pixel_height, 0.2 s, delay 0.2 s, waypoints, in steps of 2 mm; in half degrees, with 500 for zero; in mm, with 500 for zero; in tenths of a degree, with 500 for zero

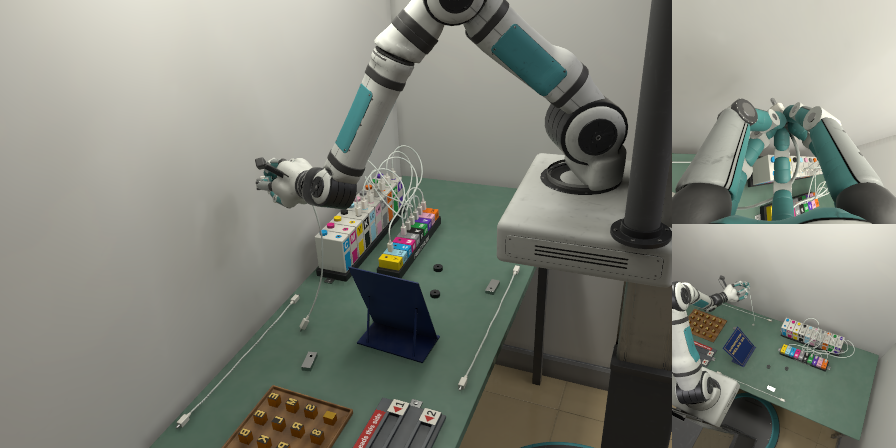R -202 571 1289, -57 22 79, 82 12 56, 5, tips 0 -10 141, 12 -5 149, 9 7 143, -8 7 143, -11 -4 149. Base. Camera 1775, -5 48 88, 99 10 0

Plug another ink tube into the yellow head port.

R287189587516485476495t500504498i476509484m490492493r509492493l525510481 B500500500
